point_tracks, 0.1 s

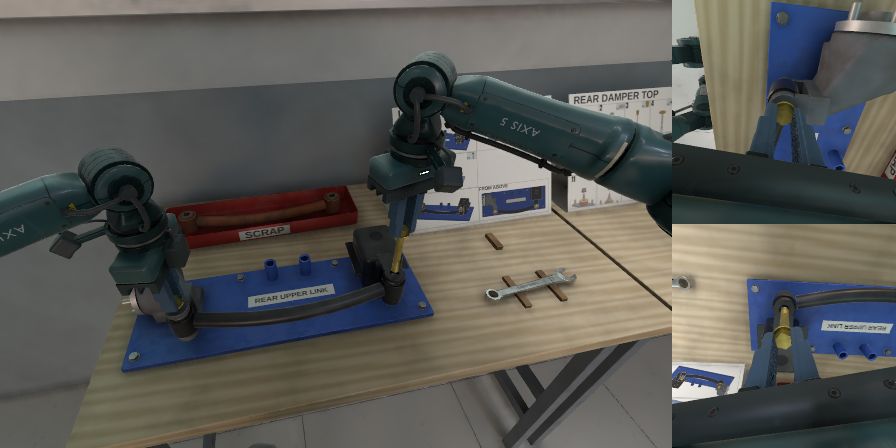R 103 3 511, 0 78 63, -88 29 -36, 16. L -250 113 506, -1 78 62, -8 -62 78, 16. Base. Head -11 39. Camera 537, 0 -78 -63
0: (413.1, 154.2, 0.435)
1: (411.0, 221.5, 0.517)
2: (392.0, 228.5, 0.504)
10: (143.2, 237.2, 0.432)
11: (174.5, 287.7, 0.520)
12: (167.2, 306.5, 0.492)
base: (0.000, 0.000, 0.000)
head: (-0.200, 0.679)

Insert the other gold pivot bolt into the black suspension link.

0: (412.1, 162.0, 0.442)
1: (406.2, 228.7, 0.522)
2: (395.6, 232.6, 0.514)
10: (143.2, 238.1, 0.432)
11: (173.0, 292.3, 0.514)
12: (168.9, 302.9, 0.498)
head: (-0.199, 0.680)
